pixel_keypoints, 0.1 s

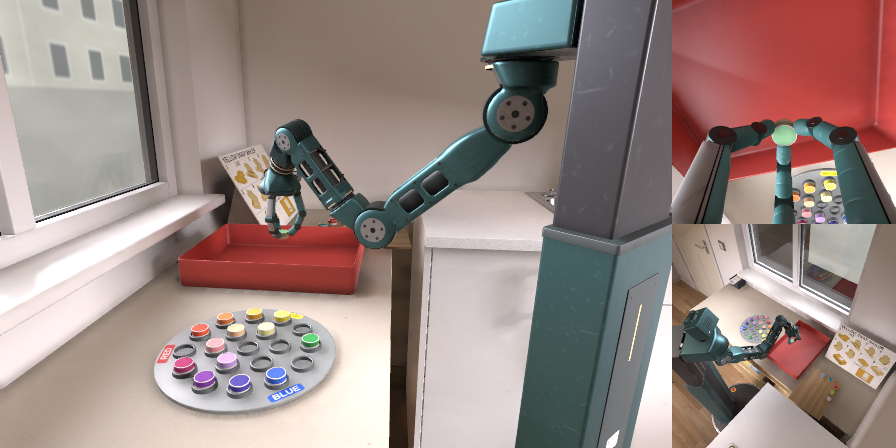R -133 16 1046, 1 96 28, 60 22 -77, 25, tips 0 -21 152, 19 11 152, -17 10 152. Base. Camera 1239, -1 -96 -27

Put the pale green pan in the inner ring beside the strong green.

R437443446436517441443520453t500508497i490493495m509495496 B500500500
